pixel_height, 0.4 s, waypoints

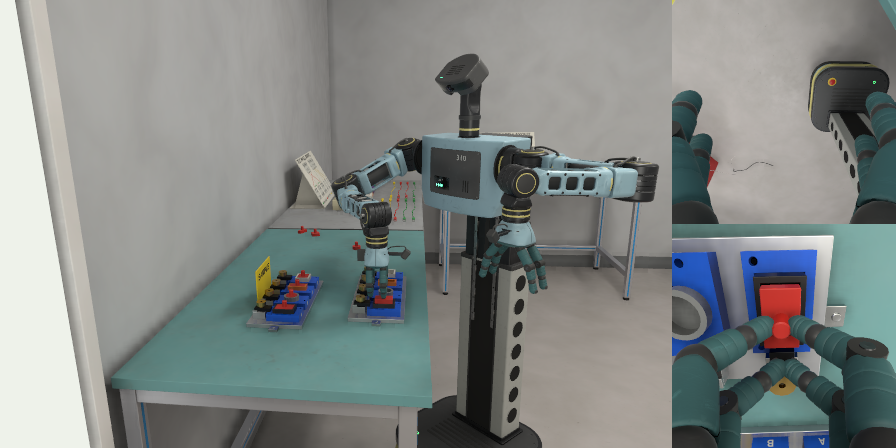R 100 549 1355, 0 100 -2, -16 -2 -99, 7, tips 19 -14 130, 19 10 131, -19 6 130, -19 -5 130. L 386 422 1110, 0 100 0, -60 0 80, 112, tips 19 66 131, 19 -66 131, -19 -66 131, -19 66 131. Base. Camera 621, -1 25 97, 100 3 0

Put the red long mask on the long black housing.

R377295059500500500493t500512495i500481490m500484491r500516491 L511276199 B500500500
